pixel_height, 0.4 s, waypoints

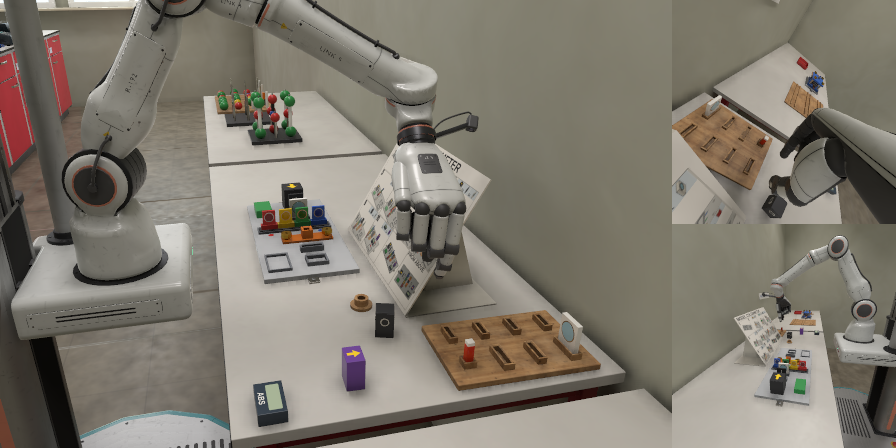R 164 434 849, -3 100 0, 16 1 -99, 20, tips 21 37 177, 21 95 178, 9 62 106, -14 57 94, -30 55 85. Base. Camera 592, 0 40 92, 100 1 0

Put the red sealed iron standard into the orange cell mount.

R468312109500496498501t500500500i500500500m500500500r500501499l500500500 B500500500
